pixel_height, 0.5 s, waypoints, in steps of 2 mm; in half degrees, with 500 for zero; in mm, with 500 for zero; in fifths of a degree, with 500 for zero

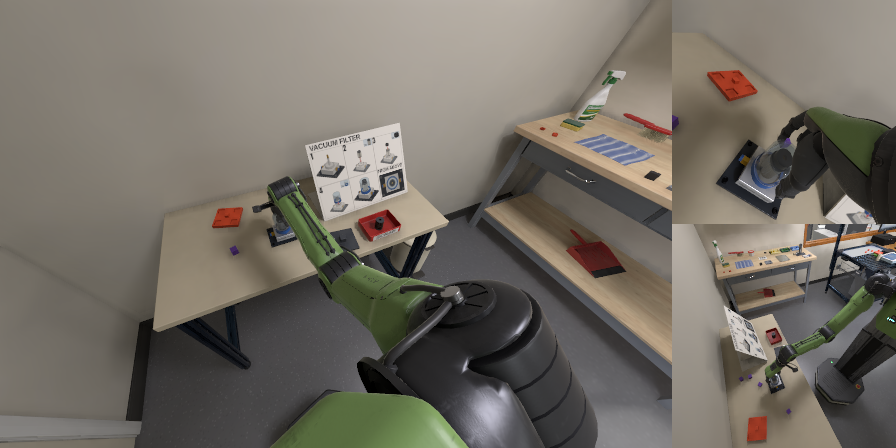R -201 601 572, 0 100 0, -42 0 91, 37, tips 2 10 125, 27 81 125, 6 44 70, -10 41 62. Head -38 48. Camera 1544, 0 74 67, 100 0 0

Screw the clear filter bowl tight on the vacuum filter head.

R279216471500500500470t505526500i500475496m500500500r500500500 E501500
